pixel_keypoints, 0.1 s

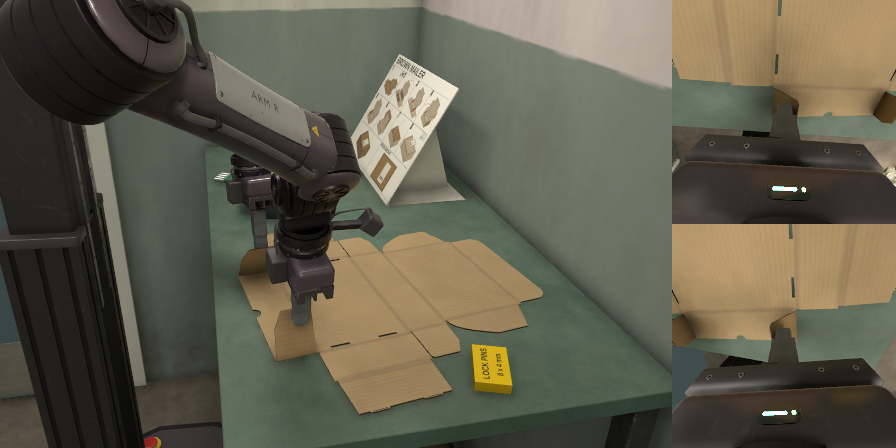R -49 123 832, -7 81 58, 34 57 -75, 0. L -126 34 1021, 6 96 27, 35 23 -91, 0. Base. Camera 532, 1 -90 -43

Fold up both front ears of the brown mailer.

R466542517458625525463645523 L418439500429548491426544492 B500500500
